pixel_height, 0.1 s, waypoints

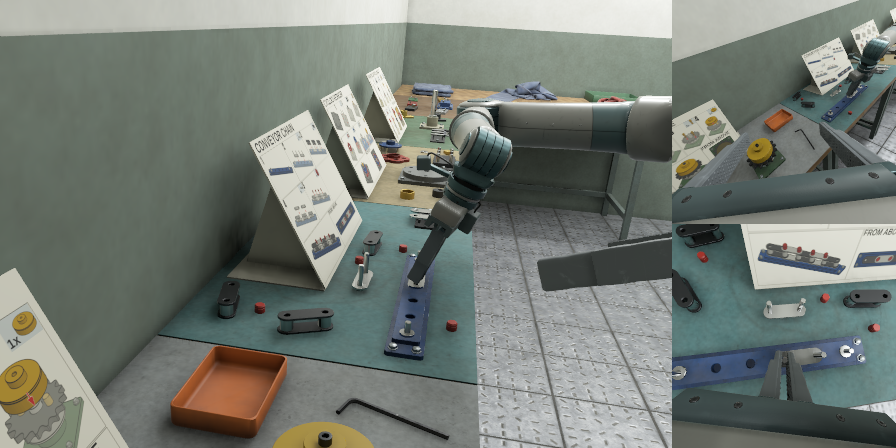R 176 446 1044, -33 93 16, 44 0 90, 9. L 224 183 470, -67 44 60, 71 12 69, 128. Base. Camera 488, 2 32 95, 100 -6 0

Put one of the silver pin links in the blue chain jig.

R416273041500501500540 L593261305500500500500 B500499500
